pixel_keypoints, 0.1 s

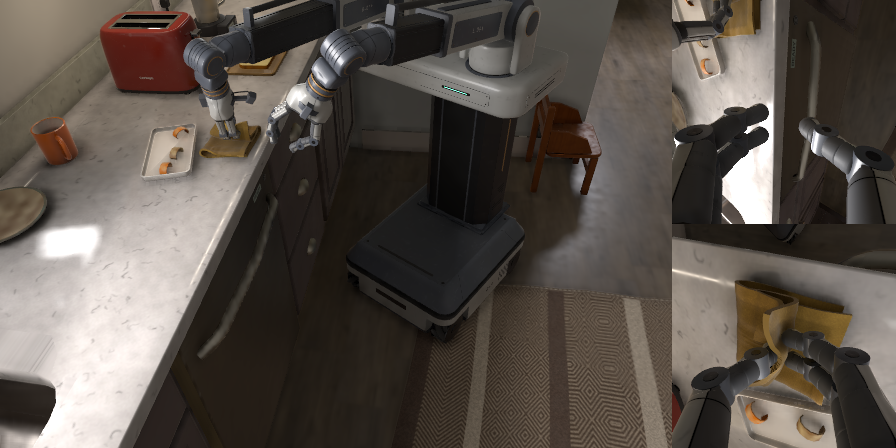R -256 -233 1332, 6 45 89, 6 89 -45, 0, tips 0 -10 145, 12 6 146, -12 7 146. L -108 -180 1155, -50 55 67, 84 48 23, 27, tips 0 22 145, 12 -21 146, -12 -21 146. Camera 1682, -7 -73 -68

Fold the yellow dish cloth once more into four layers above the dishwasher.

R384311500396348504396369496t500485500i500518500m500517500 L475315500457381499441366501t500500500i500500500m500500501
